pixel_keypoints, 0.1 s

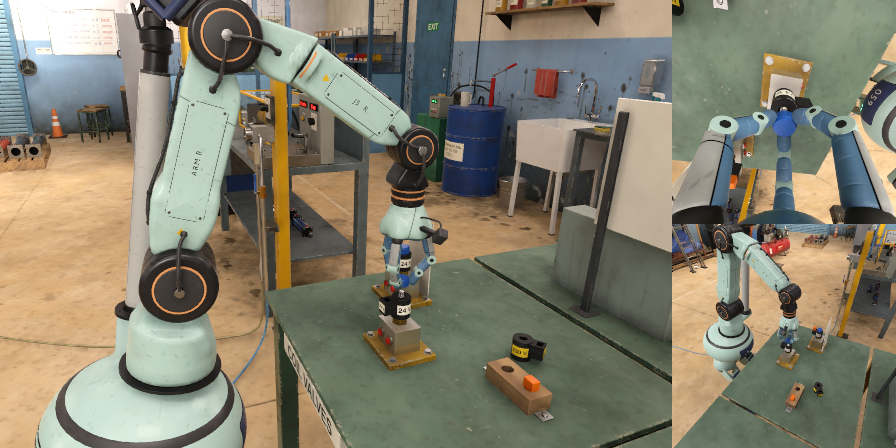R 125 102 930, -2 94 34, -100 -1 -3, 21, tips 0 -18 145, 17 9 145, -16 10 145. Base. Camera 1410, 1 -94 -33

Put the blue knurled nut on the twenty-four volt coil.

R569495502572584501558584502t500519490i476486485m523485485 B500500500
